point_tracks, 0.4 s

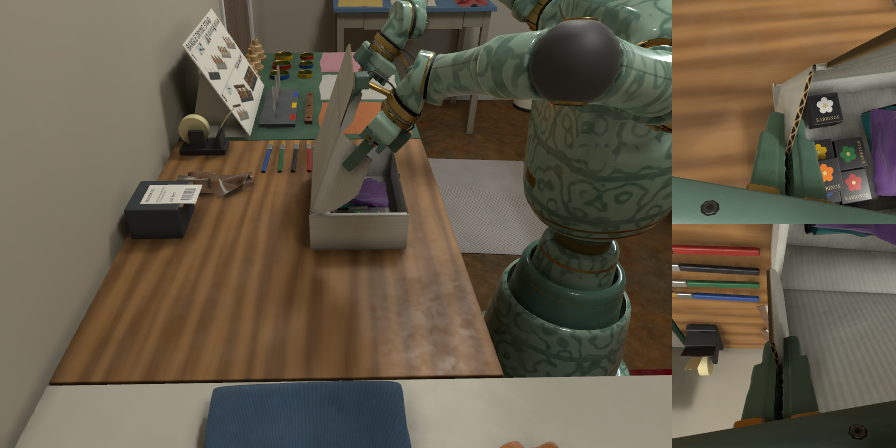R 26 -293 1198, -61 71 35, 31 62 -72, 2. L 27 -113 946, -60 59 54, 31 -45 84, 2. Base. Camera 648, 0 -82 -57
0: (379.8, 53.2, 1.156)
1: (344.9, 93.9, 1.206)
2: (348.0, 98.2, 1.190)
10: (393.7, 115.3, 0.881)
11: (351.6, 159.1, 0.955)
12: (348.2, 163.4, 0.937)
base: (0.000, 0.000, 0.000)

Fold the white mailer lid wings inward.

0: (380.3, 54.7, 1.143)
1: (345.5, 94.6, 1.202)
2: (347.0, 98.9, 1.183)
10: (392.9, 111.3, 0.893)
11: (350.1, 156.5, 0.961)
12: (348.7, 162.1, 0.940)
